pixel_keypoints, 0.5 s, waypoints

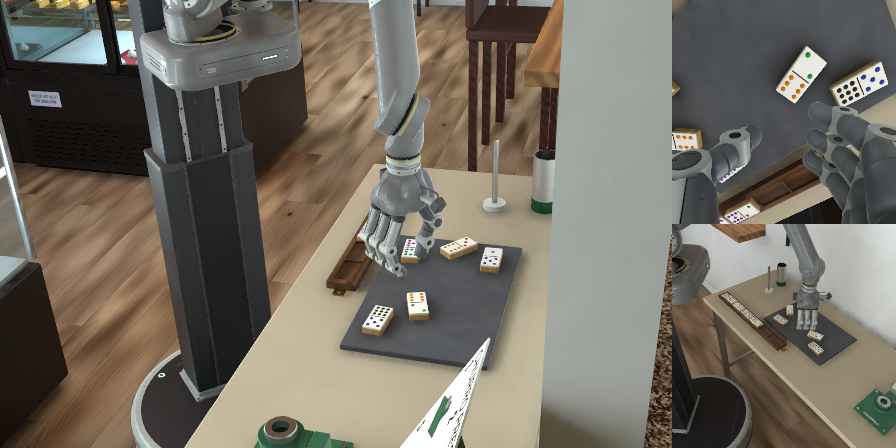R 129 55 1686, 6 87 48, -83 31 -46, 47, tips 0 -36 176, 30 34 178, 0 34 178, -30 34 178. Base. Camera 963, -6 -88 -48

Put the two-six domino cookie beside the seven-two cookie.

R578502478600586469559591488t500500500i500500500m500500500r500500500 B500500500
